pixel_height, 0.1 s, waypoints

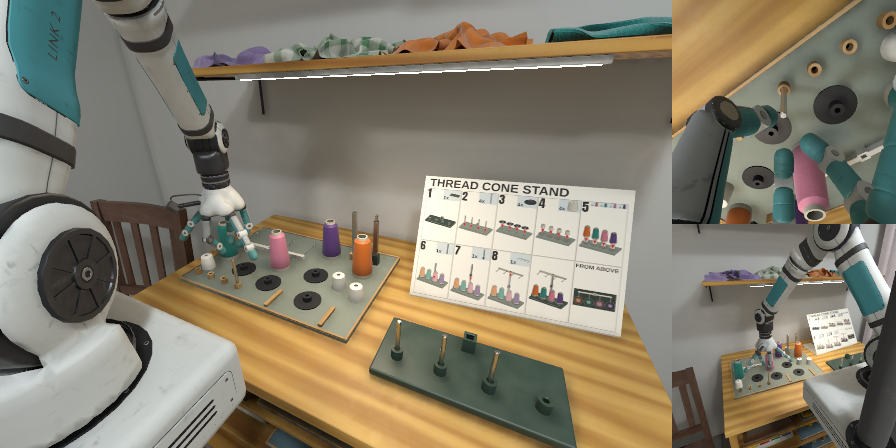R -273 353 662, 0 100 0, 46 0 89, 29, tips 0 -22 147, 113 -36 129, 13 18 147, -13 18 147, -113 -37 129. Base. Camera 490, -1 42 91, 100 3 0

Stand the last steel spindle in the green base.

R230253108500500500489t500505500i500500500m497496500r503496500l500500500 B500500500
